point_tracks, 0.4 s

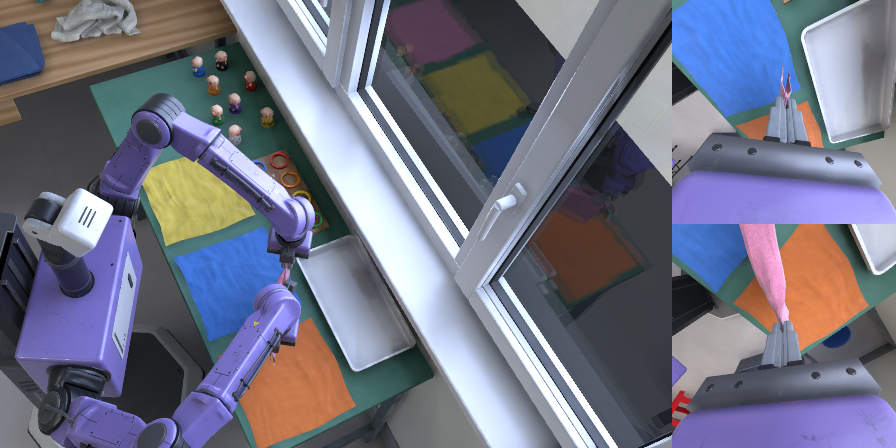R -139 268 1564, -11 50 86, 99 16 4, 2. L -115 89 1670, -11 50 86, 99 16 3, 4. Base. Camera 2410, 11 -49 -86
0: (274.4, 323.6, 1.460)
1: (267.4, 343.2, 1.563)
2: (277.4, 344.8, 1.564)
10: (289.3, 235.9, 1.567)
11: (291.4, 261.3, 1.671)
12: (281.5, 259.6, 1.670)
base: (0.000, 0.000, 0.000)

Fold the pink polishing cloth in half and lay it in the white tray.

0: (274.2, 323.6, 1.460)
1: (267.7, 343.3, 1.563)
2: (276.7, 344.6, 1.564)
10: (289.1, 235.9, 1.567)
11: (291.1, 261.2, 1.670)
12: (281.5, 259.6, 1.670)
base: (0.000, 0.000, 0.222)
